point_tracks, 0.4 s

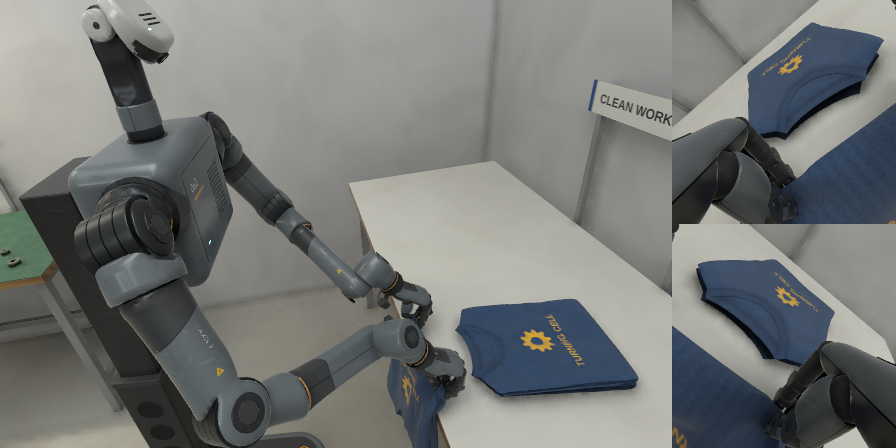R 244 366 920, 10 85 52, 98 -16 6, 2, tips 18 34 124, 24 53 126, 6 52 124, -13 47 121. L 220 268 1092, 11 86 50, -99 16 -5, 5, tips 13 -32 124, 24 -52 126, 6 -54 125, -13 -50 122. Base. Camera 1655, -11 -86 -51
0: (443.5, 346.7, 0.858)
1: (436.9, 383.6, 0.920)
2: (446.4, 381.8, 0.921)
3: (0.018, 0.034, 0.124)
4: (0.024, 0.053, 0.126)
5: (0.006, 0.052, 0.124)
6: (-0.013, 0.047, 0.121)
10: (415.7, 287.4, 1.031)
11: (411.8, 322.5, 1.091)
12: (420.6, 321.0, 1.092)
13: (0.013, -0.032, 0.124)
14: (0.024, -0.052, 0.126)
15: (0.006, -0.054, 0.125)
16: (-0.013, -0.050, 0.122)
base: (0.000, 0.000, 0.000)

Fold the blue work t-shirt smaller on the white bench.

0: (444.3, 346.7, 0.858)
1: (438.1, 383.5, 0.920)
2: (446.6, 381.9, 0.921)
3: (0.019, 0.055, 0.116)
4: (0.023, 0.040, 0.120)
5: (0.006, 0.047, 0.122)
6: (-0.012, 0.047, 0.121)
10: (416.3, 287.2, 1.031)
11: (413.2, 322.2, 1.091)
12: (420.4, 320.9, 1.092)
13: (0.019, -0.055, 0.116)
14: (0.023, -0.040, 0.120)
15: (0.006, -0.047, 0.122)
16: (-0.012, -0.048, 0.120)
